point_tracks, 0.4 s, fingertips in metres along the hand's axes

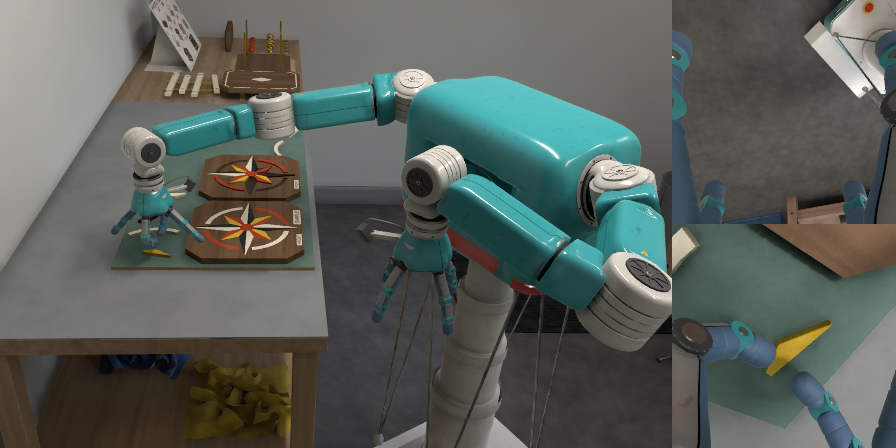R -382 34 1407, 0 87 49, -17 49 -86, 18, tips 0 -16 111, 97 0 108, 0 16 111, -96 0 108. L 122 117 1001, -5 86 50, -54 -45 71, 126, tips 0 73 123, 73 0 123, 0 -73 123, -73 0 123. Base. Camera 793, 5 -86 -50
0: (148.9, 188.7, 1.348)
1: (160.2, 234.3, 1.424)
2: (153.0, 243.4, 1.391)
3 thumb: (0.000, -0.016, 0.111)
4 index: (0.097, 0.000, 0.108)
5 middle: (0.000, 0.016, 0.111)
6 ring: (-0.096, 0.000, 0.108)
10: (424.7, 232.5, 0.941)
11: (386.7, 275.9, 1.054)
12: (447.0, 326.7, 0.949)
13 thumb: (0.000, 0.073, 0.123)
14 index: (0.073, 0.000, 0.123)
15 middle: (0.000, -0.073, 0.123)
16 ring: (-0.073, 0.000, 0.123)
base: (0.000, 0.000, 0.000)

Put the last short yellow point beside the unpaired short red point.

0: (146.3, 195.1, 1.349)
1: (157.9, 240.6, 1.425)
2: (150.7, 249.8, 1.391)
10: (424.8, 232.5, 0.941)
11: (386.7, 275.9, 1.054)
12: (447.0, 326.7, 0.949)
